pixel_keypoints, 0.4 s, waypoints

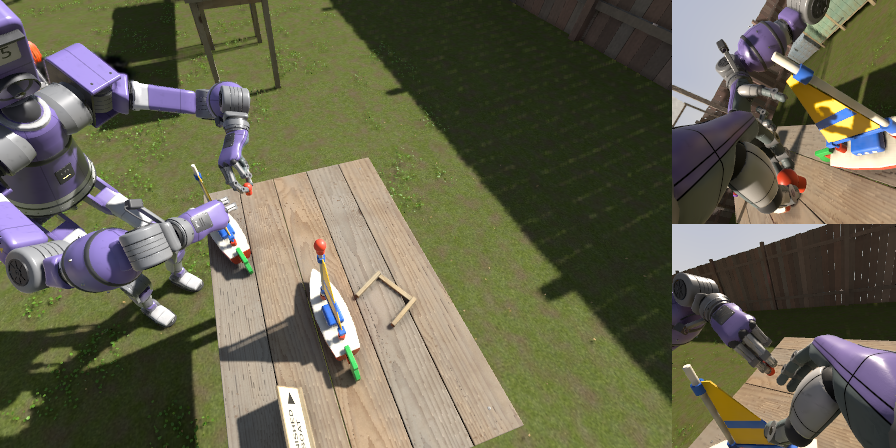R -300 -31 798, -25 -9 97, 90 -39 19, 45, tips 15 17 124, 24 76 126, 6 77 125, -10 40 66. L -242 -103 883, 36 80 48, 32 -58 75, 17, tips 16 -30 124, 23 -62 125, 6 -63 125, -10 -43 55. Base. Camera 812, -1 -62 -79

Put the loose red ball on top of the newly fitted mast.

R369484500365486501388473499t500501500i500500500m500500500r500500500 L354338427382406422376411433t501481494i499509497m500510496r500501500 B500500500
